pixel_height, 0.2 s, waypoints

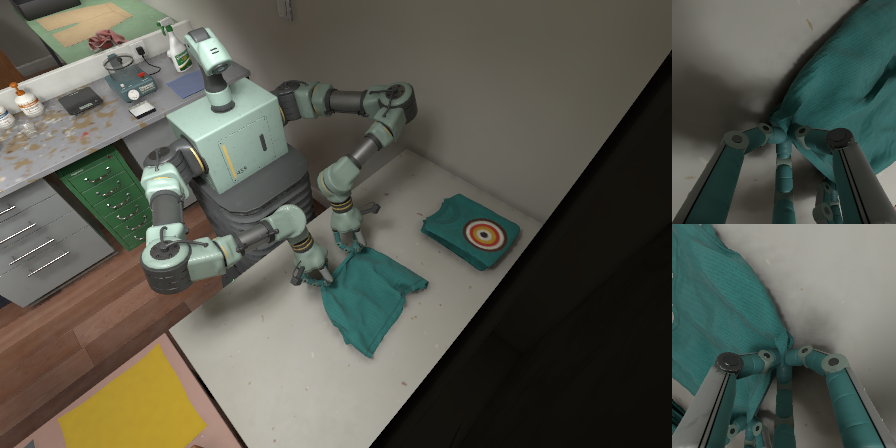R -82 874 482, 29 94 -20, -65 34 68, 2, tips 0 -10 143, 7 5 142, -7 4 142. L 6 873 590, 19 94 -29, 65 -34 -68, 0, tips 0 12 144, 4 -3 141, -5 -3 143. Base. Camera 901, -4 78 62, 100 6 0

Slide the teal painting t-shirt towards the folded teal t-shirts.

R323280029500500500521t500523485i473484478m526485477 L353247029500500500522t500478486i477514480m525515479 B500500500
